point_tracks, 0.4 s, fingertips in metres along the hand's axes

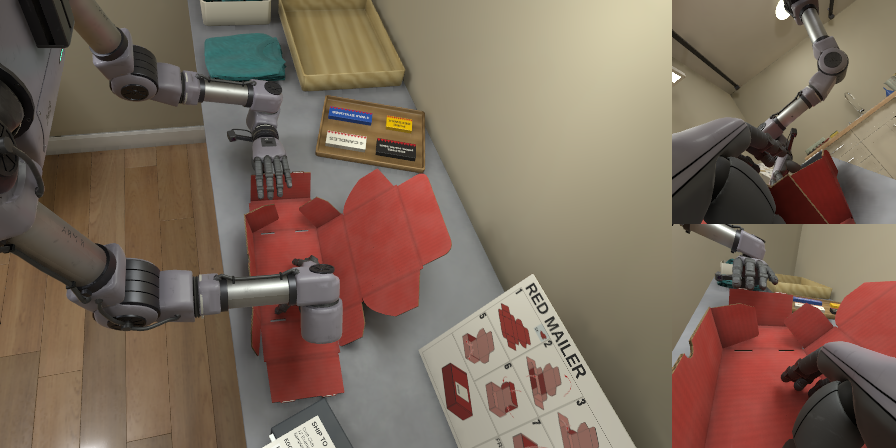R -100 134 1091, -51 29 81, 35 -79 50, 96, tips 15 -13 122, 26 104 125, 5 106 125, -16 106 122, -40 102 103. L -167 -70 1167, 6 100 6, -20 -5 98, 96, tips 15 14 122, 26 -106 124, 5 -106 126, -16 -106 122, -39 -101 104. Base. Camera 986, 12 -58 -80
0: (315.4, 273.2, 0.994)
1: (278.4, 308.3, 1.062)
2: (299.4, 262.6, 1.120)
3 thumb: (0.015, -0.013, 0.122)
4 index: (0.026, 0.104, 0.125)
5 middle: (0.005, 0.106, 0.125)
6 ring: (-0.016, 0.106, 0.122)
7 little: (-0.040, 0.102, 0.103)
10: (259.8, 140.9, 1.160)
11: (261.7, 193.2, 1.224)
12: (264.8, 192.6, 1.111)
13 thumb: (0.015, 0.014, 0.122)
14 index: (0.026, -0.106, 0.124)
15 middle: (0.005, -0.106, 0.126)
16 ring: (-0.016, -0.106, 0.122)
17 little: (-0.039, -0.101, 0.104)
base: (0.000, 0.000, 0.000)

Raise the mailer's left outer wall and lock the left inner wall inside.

0: (312.9, 276.0, 1.001)
1: (276.5, 308.4, 1.071)
2: (296.1, 266.1, 1.124)
3 thumb: (0.010, -0.007, 0.123)
4 index: (0.026, 0.105, 0.125)
6 ring: (-0.015, 0.100, 0.124)
7 little: (-0.040, 0.101, 0.103)
10: (259.8, 135.8, 1.134)
11: (262.0, 191.2, 1.188)
12: (265.0, 186.2, 1.076)
13 thumb: (0.016, 0.011, 0.123)
14 index: (0.025, -0.105, 0.124)
16 ring: (-0.016, -0.107, 0.122)
17 little: (-0.040, -0.102, 0.103)
